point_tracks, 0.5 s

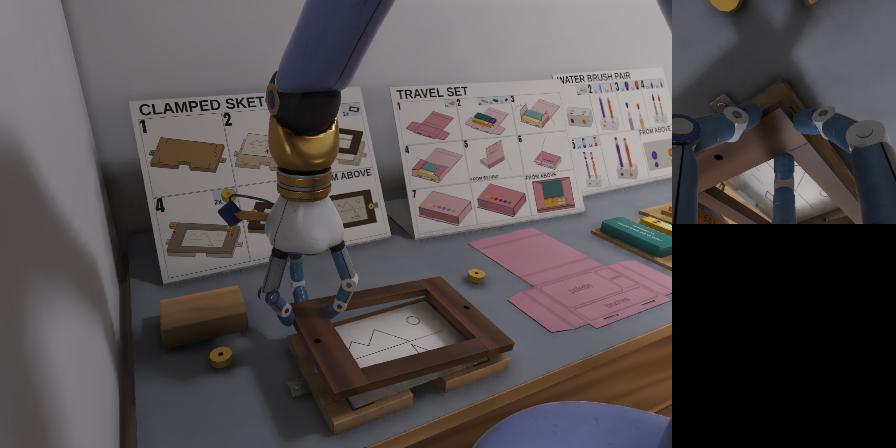R -39 101 547, -3 91 41, 65 -30 70, 33, tips 0 -28 146, 14 9 145, -25 15 146. Base. Camera 396, 1 -90 -43
0: (303.4, 215.7, 0.497)
1: (288.2, 313.3, 0.528)
2: (318.1, 295.2, 0.565)
3: (0.000, -0.028, 0.146)
4: (0.014, 0.009, 0.145)
5: (-0.025, 0.015, 0.146)
base: (0.000, 0.000, 0.000)

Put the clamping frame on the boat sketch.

0: (296.9, 225.6, 0.502)
1: (292.8, 319.7, 0.538)
2: (314.2, 305.3, 0.564)
3: (-0.001, -0.005, 0.135)
4: (-0.004, -0.001, 0.135)
5: (0.004, -0.006, 0.127)
